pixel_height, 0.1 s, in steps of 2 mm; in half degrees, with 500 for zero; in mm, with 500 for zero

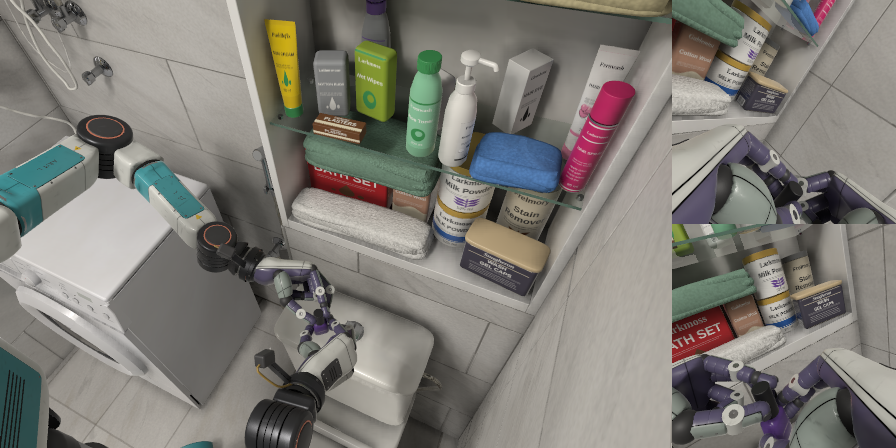R -71 726 347, -27 56 78, 94 -1 34, 24, tips 17 27 122, 23 66 123, 7 66 123, -8 29 65, -17 31 57. L -77 693 355, 44 33 -83, -88 -2 -48, 10, tips 15 -37 121, 23 -62 123, 6 -62 121, -8 -28 65, -17 -31 57. Camera 1755, -5 78 62, 100 6 0

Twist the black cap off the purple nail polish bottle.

R321326515500500500501t500500499i500501500m500501500r500500499l500500501 L316314531500500500490t502480491i498514496m500506498r500500497l500500501
